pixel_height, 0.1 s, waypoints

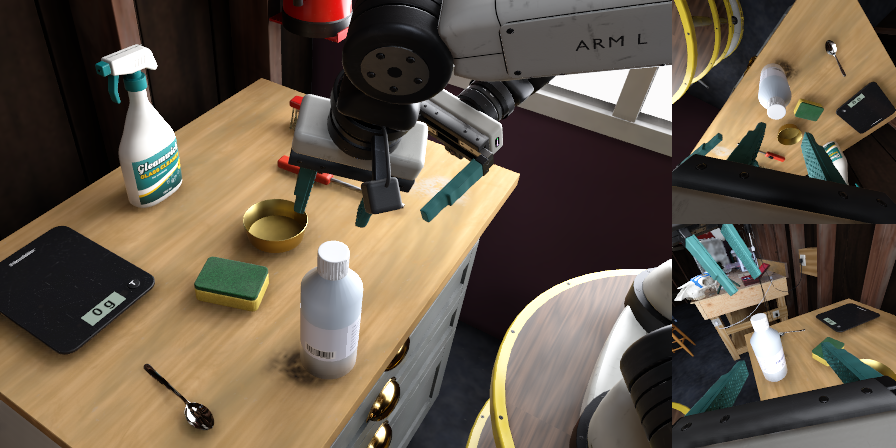R 99 496 641, -71 41 -58, -65 -5 76, 110. L 13 414 497, -15 91 38, -98 -19 8, 55. Camera 694, 3 66 75, 100 -4 0

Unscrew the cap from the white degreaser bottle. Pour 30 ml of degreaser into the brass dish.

R390204178502495496500 L332207270483543511500
